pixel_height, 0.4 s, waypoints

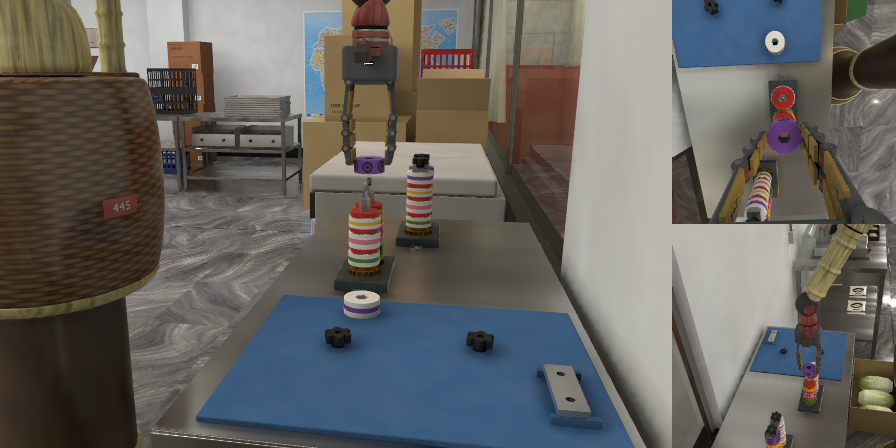R 59 140 1053, 0 100 0, -98 0 18, 52. Base. Camera 361, 0 25 97, 100 0 0

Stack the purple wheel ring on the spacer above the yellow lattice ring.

R368155214500500500491
